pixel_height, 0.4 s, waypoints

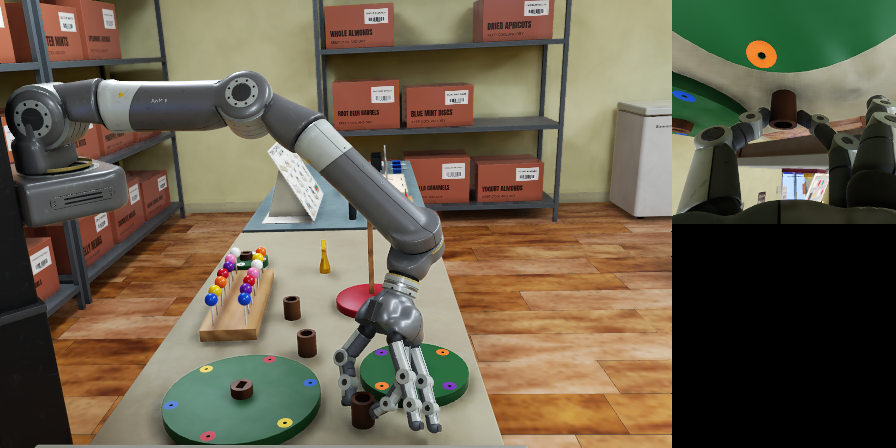R 23 537 817, -36 83 -42, 77 0 -64, 30, tips 0 -29 175, 30 112 168, 0 25 178, -30 112 168. Base. Camera 580, -1 28 96, 100 4 0

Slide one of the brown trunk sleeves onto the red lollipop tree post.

R354360089500519500486t500514496i500491505m500478492r500491505 B500500500
